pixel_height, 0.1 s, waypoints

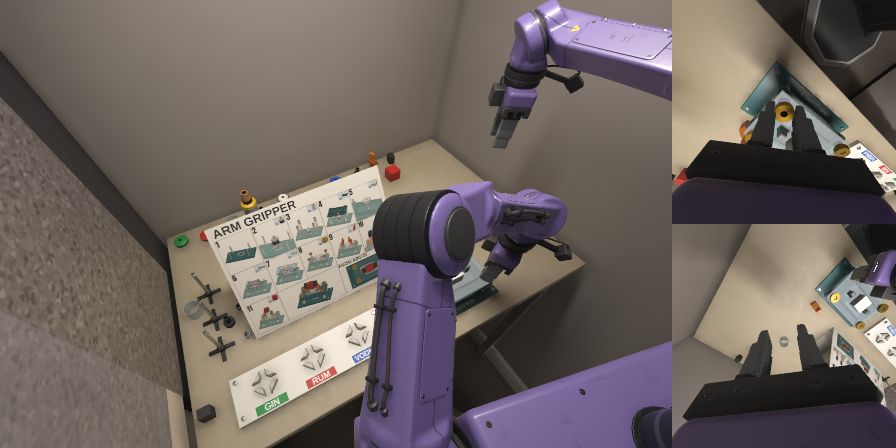R 340 425 593, 0 100 0, -22 0 -97, 37. L 317 643 375, -6 100 3, -56 -1 -83, 26. Base. Camera 747, -5 77 64, 100 7 0

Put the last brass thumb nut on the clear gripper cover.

R498135322 L488271099500501500474 B499500501
